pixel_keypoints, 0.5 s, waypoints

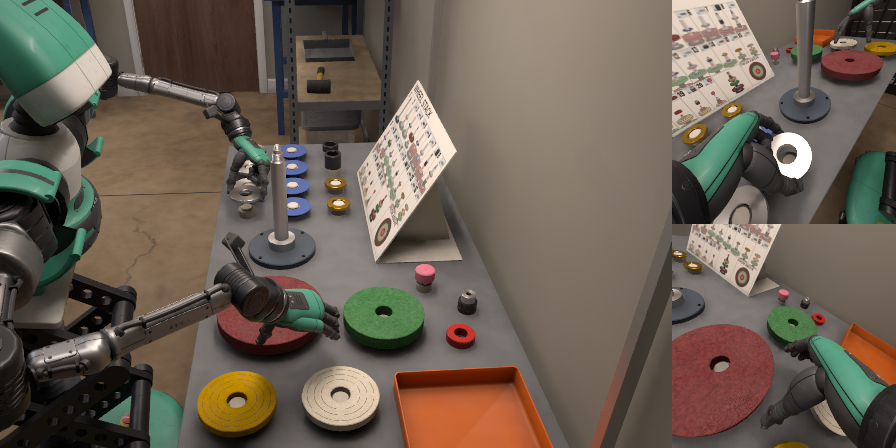R -71 180 1060, -15 63 76, 91 -21 35, 96, tips 15 -12 123, 21 106 124, 4 106 125, -13 107 122, -28 104 102. L -215 -75 1497, -20 97 10, -91 -23 36, 50, tips 15 -2 125, 16 -90 126, 6 -45 63, -10 -42 57, -22 -41 51. Base. Camera 1574, 0 -85 -53

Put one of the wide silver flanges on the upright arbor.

R465598500t500500500i500500500r500500500 L418313455398387454418394457t501475499i501524498m500500500r500499499l500500500 B500500500
